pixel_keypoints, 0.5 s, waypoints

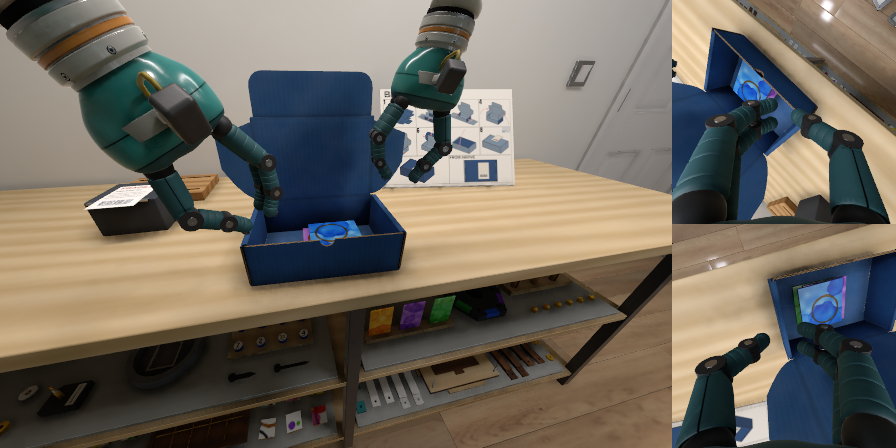R 99 -83 344, -17 86 49, -98 -15 -9, 30, tips 0 -24 145, 12 22 147, -12 23 146. L -95 -14 254, 35 61 71, -65 71 -28, 14, tips 0 16 146, 12 -15 147, -12 -14 146. Base. Head 0 30. Camera 247, 0 -87 -50

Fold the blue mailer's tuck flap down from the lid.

R592282501579423502545414500t500500500i500500500m500501500 L317327502402498499427463504t500500500i500501500m500500500 B493447573
